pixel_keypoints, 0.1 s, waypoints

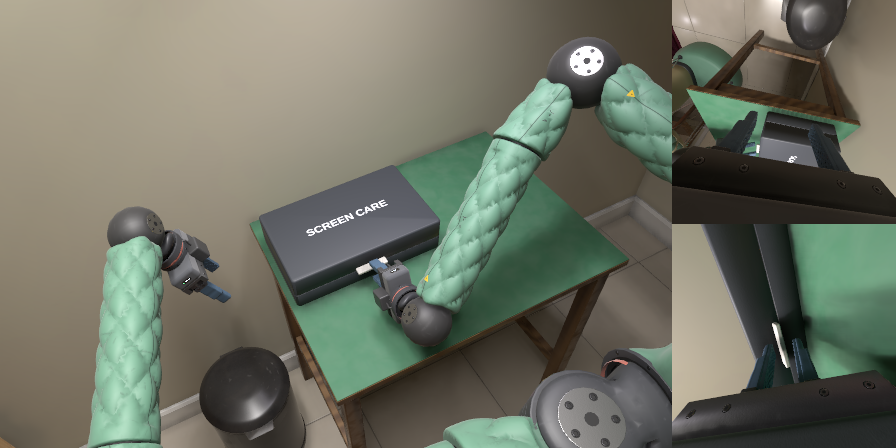R 87 100 1131, -35 -34 87, 24 87 44, 26. L -229 109 1039, 47 45 76, -41 -65 64, 72. Camera 959, -9 -67 -73

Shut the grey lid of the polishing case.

R576619480546560479552594484 L339545500375556502389611498
